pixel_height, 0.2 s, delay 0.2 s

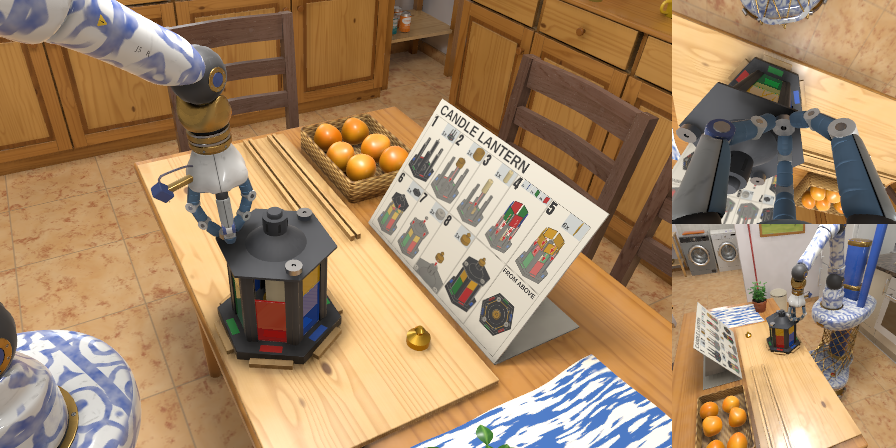R -153 559 704, 7 100 -1, -28 3 96, 18, tips 0 -19 144, 17 6 144, -12 8 143. Base. Camera 763, 2 61 79, 100 -3 0

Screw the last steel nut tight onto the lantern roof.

R227228205507602500485t501520489i466484474m526489482 B500500500
